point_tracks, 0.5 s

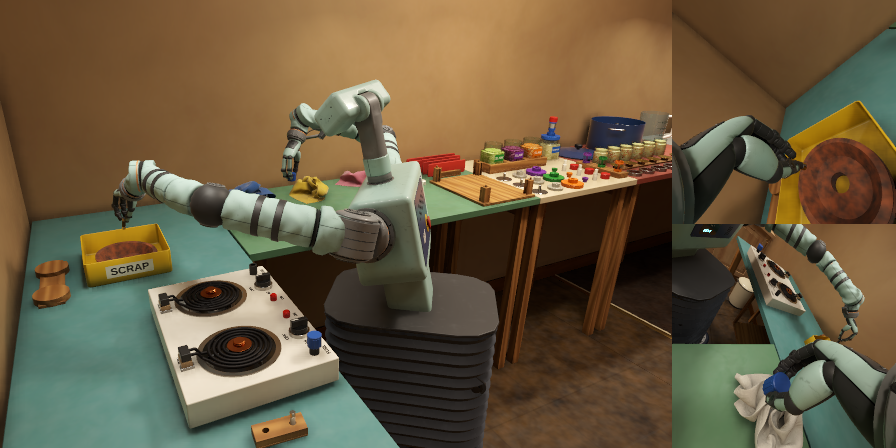R -147 -164 1687, -1 93 37, -46 32 -83, 21, tips 12 22 104, 20 54 106, 5 56 105. L -578 -19 1384, -21 84 51, 77 46 -44, 3, tips 13 -31 104, 18 -46 105, 4 -47 105. Base. Camera 663, 1 -93 -37
0: (290.2, 138.4, 1.643)
1: (294.1, 172.5, 1.704)
2: (287.7, 175.5, 1.670)
3: (0.012, 0.022, 0.104)
4: (0.020, 0.054, 0.106)
5: (0.005, 0.056, 0.105)
10: (124.1, 177.4, 1.323)
11: (126.4, 217.9, 1.379)
12: (121.5, 214.1, 1.389)
13: (0.013, -0.031, 0.104)
14: (0.018, -0.046, 0.105)
15: (0.004, -0.047, 0.105)
base: (0.000, 0.000, 0.000)

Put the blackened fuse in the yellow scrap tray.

0: (290.2, 138.3, 1.643)
1: (292.9, 173.0, 1.698)
2: (288.8, 174.9, 1.677)
3: (0.014, 0.038, 0.099)
4: (0.019, 0.047, 0.103)
5: (0.006, 0.048, 0.102)
10: (126.2, 186.3, 1.333)
11: (128.1, 225.9, 1.389)
12: (123.9, 222.6, 1.398)
13: (0.013, -0.036, 0.103)
14: (0.018, -0.044, 0.104)
15: (0.004, -0.045, 0.105)
